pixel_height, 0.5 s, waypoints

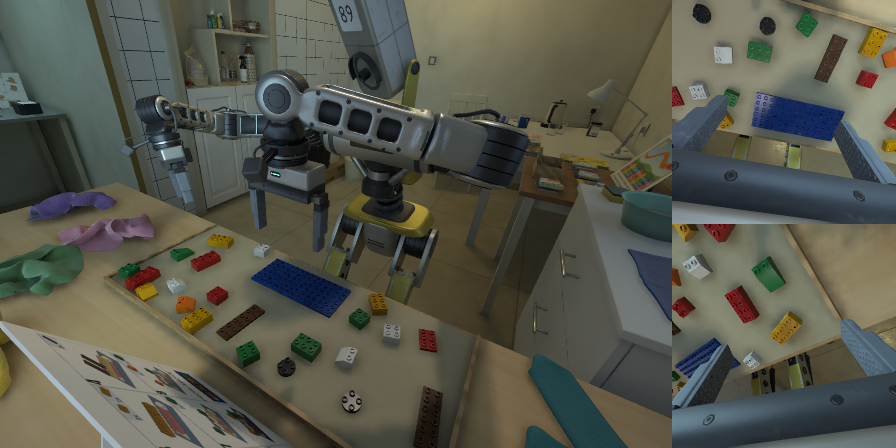R -377 337 724, 21 96 -16, -56 26 79, 110. L -66 260 432, 0 100 0, -86 0 51, 110. Base. Camera 493, 2 49 87, 100 -5 0

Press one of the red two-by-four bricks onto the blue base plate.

R181234108512485514500 L287231234 B500500500
